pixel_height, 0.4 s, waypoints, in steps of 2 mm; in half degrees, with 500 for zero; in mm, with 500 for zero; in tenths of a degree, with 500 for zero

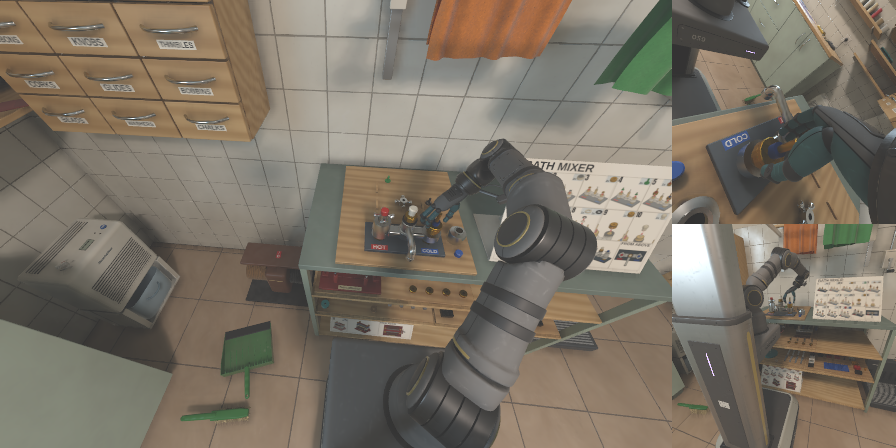R 285 533 446, -1 100 1, -95 0 -30, 47, tips 13 10 105, 17 69 105, 3 69 105. Base. Camera 1406, 0 77 63, 100 0 0

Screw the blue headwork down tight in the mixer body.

R435224428499405499501t500500500i500500500m500500500 B500500500
